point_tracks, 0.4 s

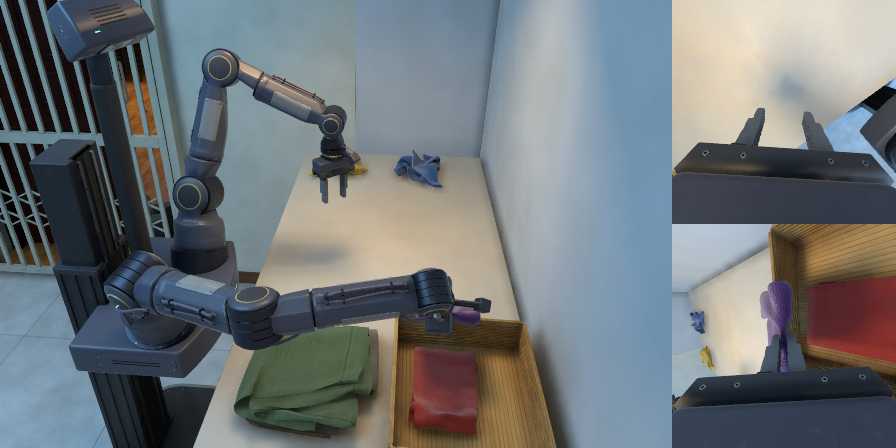R 232 193 1202, 28 32 90, -7 95 -32, 8. L -6 -81 1594, 1 85 52, -83 30 -47, 51. Base. Camera 973, -1 -85 -52
0: (436.9, 302.2, 1.093)
1: (443.6, 306.6, 1.206)
2: (443.5, 319.7, 1.197)
10: (332.4, 155.8, 1.531)
11: (322.6, 198.0, 1.577)
12: (343.3, 191.1, 1.611)
base: (0.000, 0.000, 0.000)

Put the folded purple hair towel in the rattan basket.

0: (436.8, 326.0, 1.067)
1: (443.8, 329.1, 1.179)
2: (443.7, 341.0, 1.171)
10: (332.4, 155.8, 1.531)
11: (322.5, 198.0, 1.577)
12: (343.2, 191.1, 1.610)
